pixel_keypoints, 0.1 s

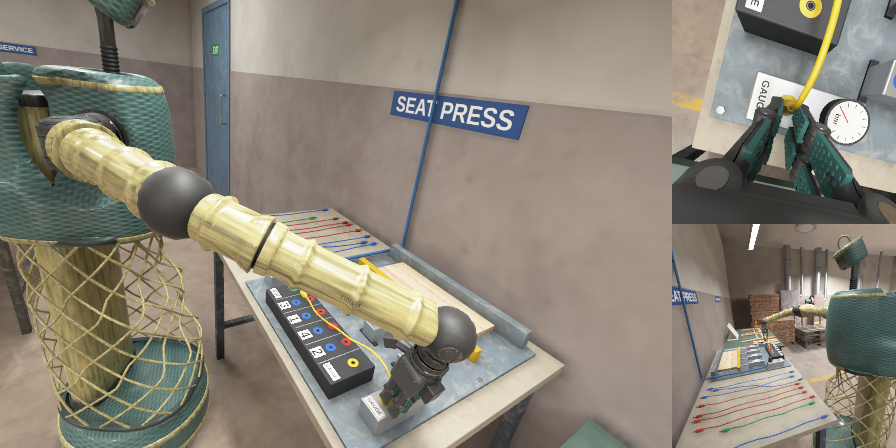R 121 355 667, -26 77 58, 85 -11 52, 14. Base. Camera 649, 12 -92 -38

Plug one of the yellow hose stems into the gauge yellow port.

R580724510553771514560765503 B500500500
